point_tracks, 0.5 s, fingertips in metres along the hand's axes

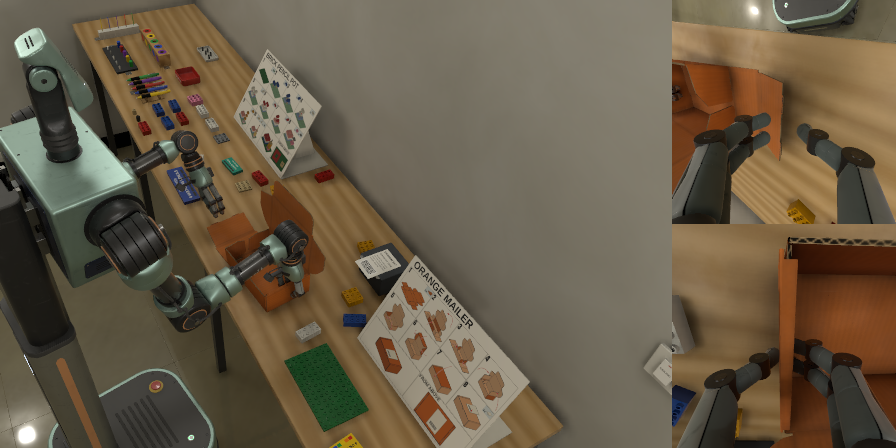R -129 191 1757, -6 67 74, -63 -60 49, 5, tips 0 -12 144, 12 11 145, -12 9 145. L -381 -43 1938, 33 88 36, -54 -14 83, 29, tips 0 23 146, 12 -23 147, -12 -23 146. Base. Camera 2158, 6 -72 -69
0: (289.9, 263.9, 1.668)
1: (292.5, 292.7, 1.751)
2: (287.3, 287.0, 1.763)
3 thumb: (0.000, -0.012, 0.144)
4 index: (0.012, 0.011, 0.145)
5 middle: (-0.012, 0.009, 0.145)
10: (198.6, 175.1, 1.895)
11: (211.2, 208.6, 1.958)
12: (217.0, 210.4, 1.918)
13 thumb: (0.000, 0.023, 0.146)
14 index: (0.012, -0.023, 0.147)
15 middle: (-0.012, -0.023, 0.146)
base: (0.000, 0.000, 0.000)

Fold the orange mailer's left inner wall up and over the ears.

0: (290.0, 264.0, 1.668)
1: (292.0, 292.2, 1.753)
2: (287.9, 287.7, 1.762)
3 thumb: (0.000, 0.001, 0.139)
4 index: (0.012, 0.007, 0.143)
5 middle: (-0.012, 0.002, 0.142)
10: (209.0, 181.0, 1.911)
11: (222.0, 215.0, 1.962)
12: (225.2, 216.1, 1.937)
13 thumb: (0.000, 0.012, 0.146)
14 index: (0.012, -0.013, 0.147)
15 middle: (-0.012, -0.014, 0.146)
